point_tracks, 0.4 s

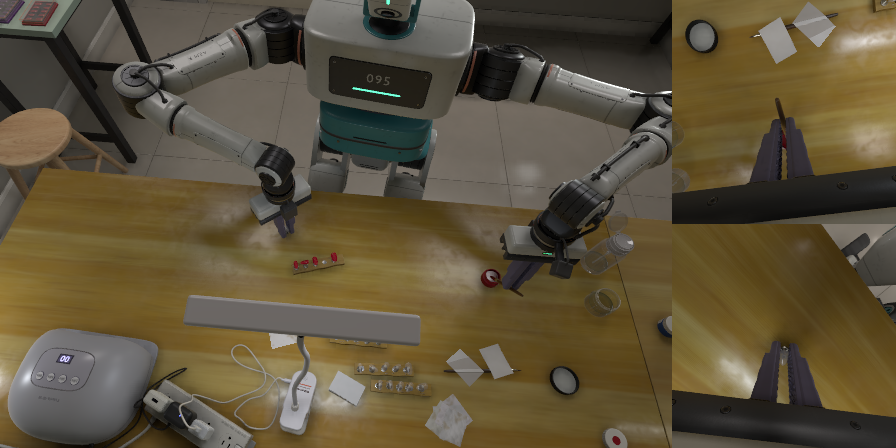R -124 15 997, -3 49 87, 83 -48 29, 12. L 365 121 835, -4 59 81, -100 -8 1, 7. Base. Camera 890, 3 -49 -87
0: (280.7, 203.4, 0.892)
1: (279.6, 232.0, 0.992)
2: (290.6, 225.9, 1.002)
10: (535.8, 250.5, 0.738)
11: (504.0, 280.7, 0.835)
12: (516.8, 281.7, 0.835)
base: (0.000, 0.000, 0.000)

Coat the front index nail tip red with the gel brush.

0: (280.8, 203.5, 0.893)
1: (280.1, 231.8, 0.994)
2: (290.6, 225.9, 1.002)
10: (541.3, 250.2, 0.716)
11: (509.5, 281.5, 0.813)
12: (519.6, 282.3, 0.812)
